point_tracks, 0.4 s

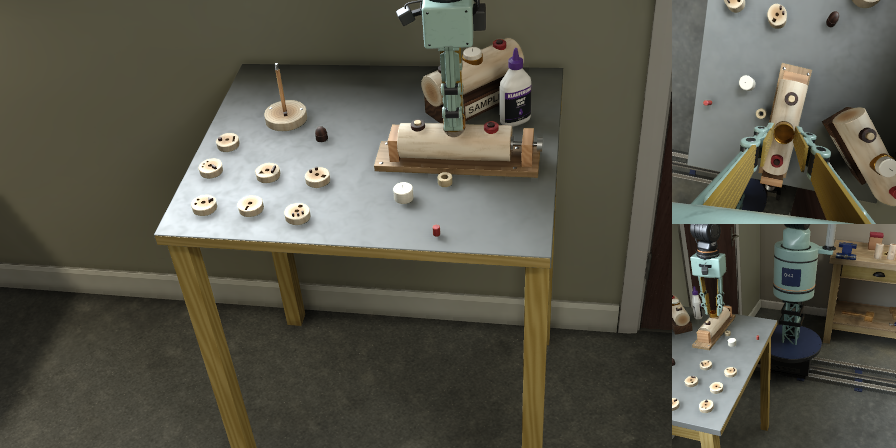R 213 -206 1723, 12 75 65, 13 -66 74, 39. Camera 1109, -12 -75 -65
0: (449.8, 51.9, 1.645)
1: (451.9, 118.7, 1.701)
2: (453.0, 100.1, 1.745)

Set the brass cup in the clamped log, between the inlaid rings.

0: (450.3, 58.4, 1.653)
1: (452.3, 123.8, 1.712)
2: (453.3, 107.0, 1.751)
